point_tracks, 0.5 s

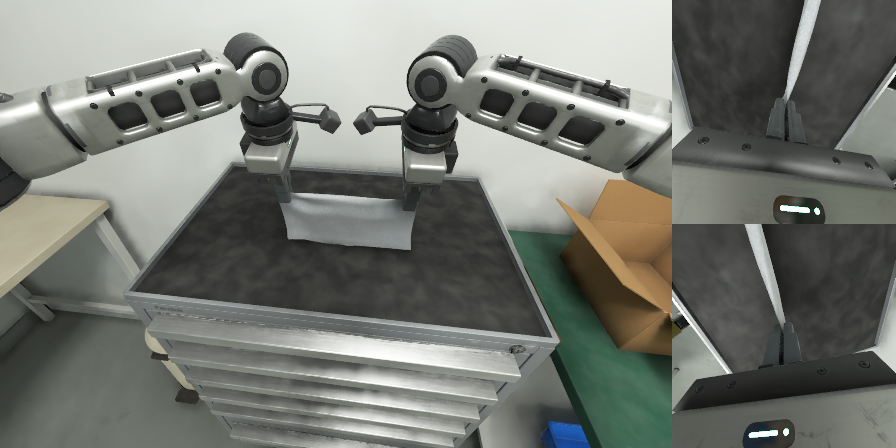R 123 -37 486, 3 62 78, 12 -78 62, 2. L -88 -53 505, 3 63 78, -12 78 -62, 2. Base. Head 3 40. Camera 1000, 0 -77 -64
0: (423.9, 139.7, 0.393)
1: (409.0, 205.6, 0.479)
2: (408.5, 195.8, 0.493)
10: (270.1, 132.6, 0.412)
11: (282.7, 197.3, 0.498)
12: (285.6, 188.1, 0.512)
base: (0.000, 0.000, 0.000)
head: (0.052, 0.699)

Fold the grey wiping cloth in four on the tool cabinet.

0: (423.5, 177.9, 0.372)
1: (407.5, 228.2, 0.473)
2: (407.4, 217.5, 0.482)
10: (262.9, 168.5, 0.391)
11: (280.3, 218.7, 0.492)
12: (282.7, 208.6, 0.501)
head: (0.053, 0.702)
